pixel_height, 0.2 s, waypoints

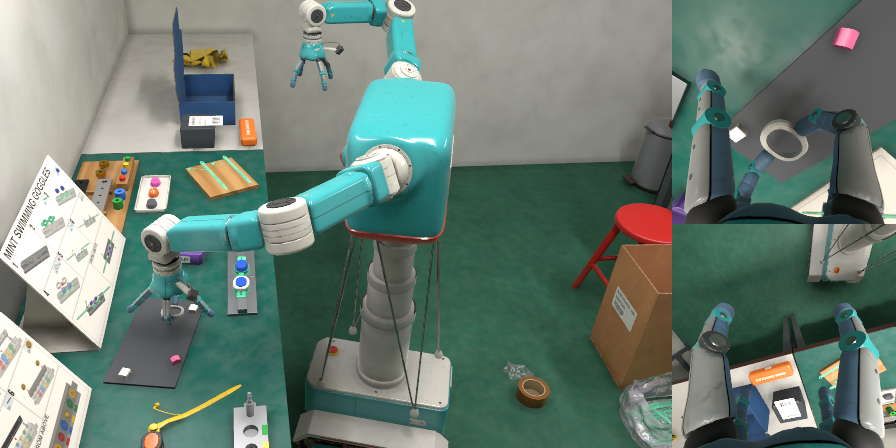R -46 788 2021, 1 100 0, -82 1 -58, 126, tips 0 -73 123, 72 0 123, 0 72 123, -72 0 123. L -326 997 1113, 0 100 -1, 1 -1 -100, 35, tips 0 24 111, 85 0 118, 0 -24 110, -94 0 110. Base. Camera 1043, 2 55 83, 100 -4 0

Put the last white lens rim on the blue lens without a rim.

R311079255 L184298061499529499486t500498499i503500498m500505498r498500498 B500500500
